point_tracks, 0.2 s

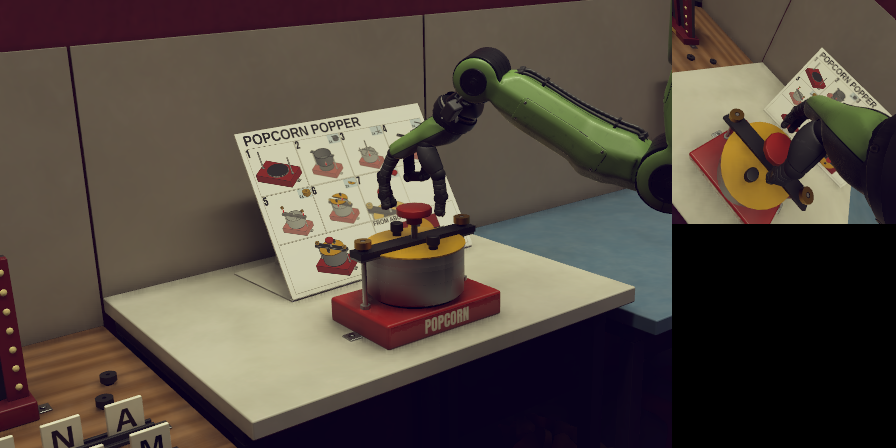R 117 -31 1307, 4 96 29, -80 -15 58, 74, tips 15 2 125, 23 91 126, 6 91 126, -10 41 66. Base. Camera 528, -5 -96 -28
0: (411.7, 123.5, 1.272)
1: (439.6, 206.7, 1.280)
2: (386.6, 198.4, 1.334)
3: (0.015, 0.002, 0.125)
4: (0.023, 0.091, 0.126)
5: (0.006, 0.091, 0.126)
6: (-0.010, 0.041, 0.066)
base: (0.000, 0.000, 0.000)

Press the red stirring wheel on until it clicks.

0: (411.4, 112.1, 1.267)
1: (446.0, 196.7, 1.268)
2: (380.3, 186.7, 1.337)
3: (0.015, -0.012, 0.123)
4: (0.023, 0.103, 0.126)
5: (0.006, 0.106, 0.126)
6: (-0.010, 0.041, 0.065)
